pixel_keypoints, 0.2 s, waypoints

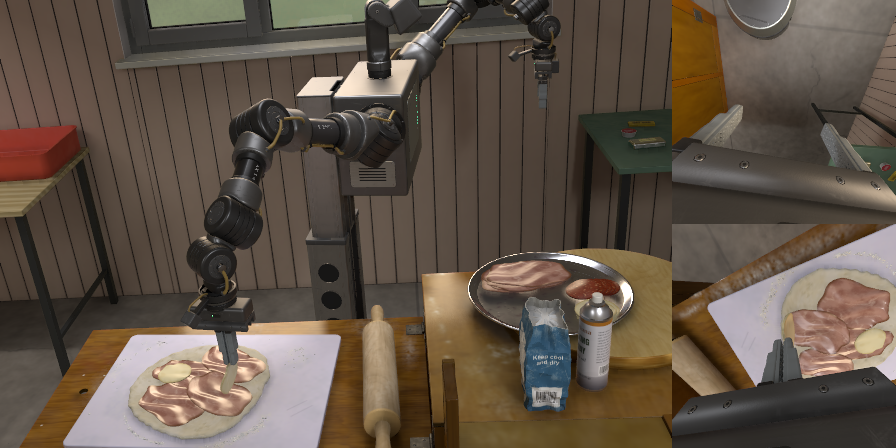R -201 254 1436, 11 91 40, -96 -1 28, 2. L 607 -371 2219, 9 90 43, 20 -44 88, 110. Base. Camera 978, -9 -90 -43

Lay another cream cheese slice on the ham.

R350633529366717518358717517 L704251500702302500704321500 B500500500
